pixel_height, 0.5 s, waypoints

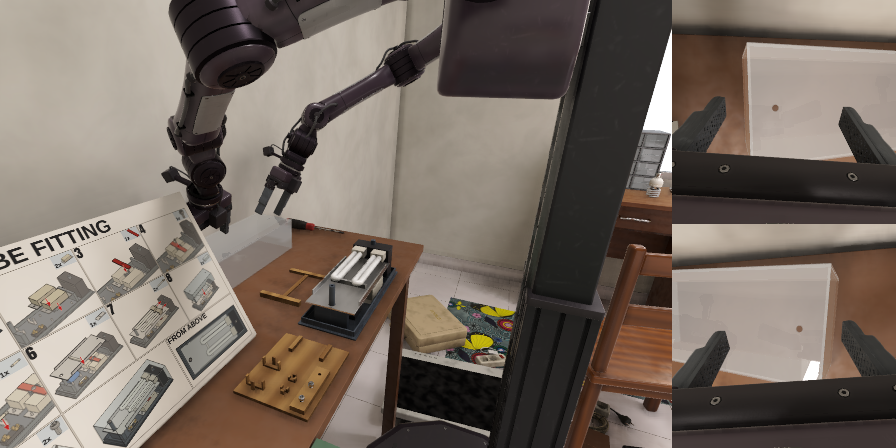R -180 338 1008, -44 88 -18, 29 33 90, 104. L -286 341 789, -19 91 37, 49 -24 84, 104. Base. Camera 454, 1 35 94, 100 -2 0

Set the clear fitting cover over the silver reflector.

R268217096500500500500 L212246093500500500500 B500500500
